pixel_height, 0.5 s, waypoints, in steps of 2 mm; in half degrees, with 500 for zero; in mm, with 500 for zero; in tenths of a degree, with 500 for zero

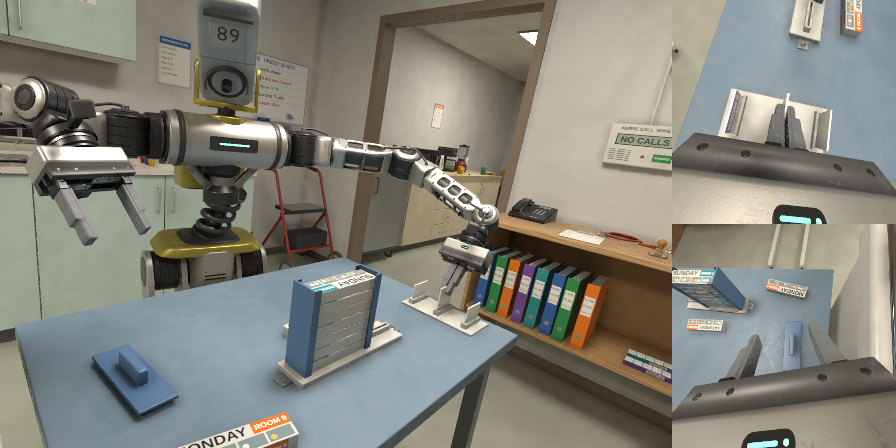R -278 164 487, 62 72 -31, -45 0 -89, 66. L 305 325 818, -46 77 -45, -70 0 71, 2. Base. Camera 1232, 3 24 97, 99 -13 0

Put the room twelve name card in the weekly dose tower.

L396291466500500500498 B500500500
